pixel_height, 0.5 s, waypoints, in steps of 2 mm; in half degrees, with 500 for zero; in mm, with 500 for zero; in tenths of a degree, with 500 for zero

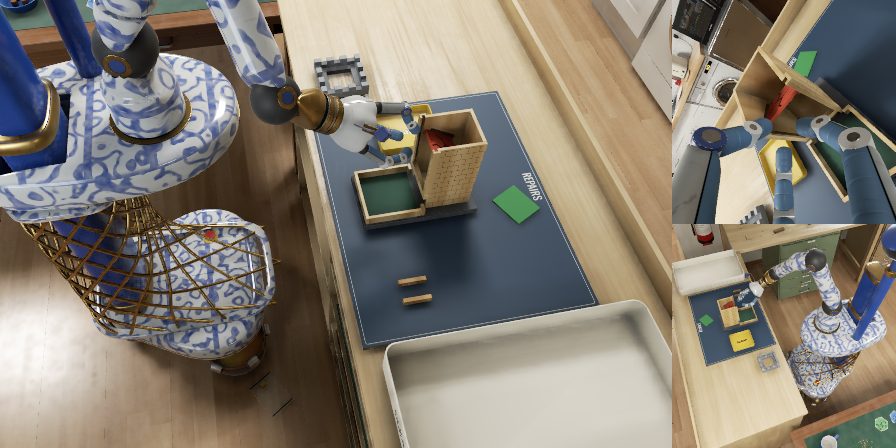R 121 739 651, 81 56 20, -52 83 -22, 28, tips 0 -22 146, 19 11 146, -19 11 146. Base. Camera 1769, 1 84 54, 100 -1 0

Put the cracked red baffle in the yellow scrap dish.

R415141511510513493501i501500500m499500500 B500500500
